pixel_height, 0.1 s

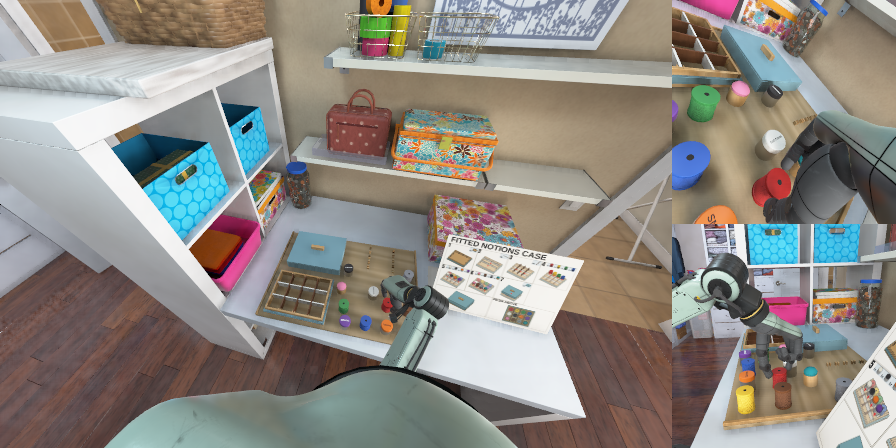R 199 811 379, 0 100 0, -32 0 95, 26, tips 20 24 148, 19 87 150, 8 52 89, -13 49 80. Base. Head 33 46. Camera 877, 0 72 70, 100 0 0

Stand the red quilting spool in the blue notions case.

R387301058500500500495t500502500i501494500m500500500r500500500 B500500500
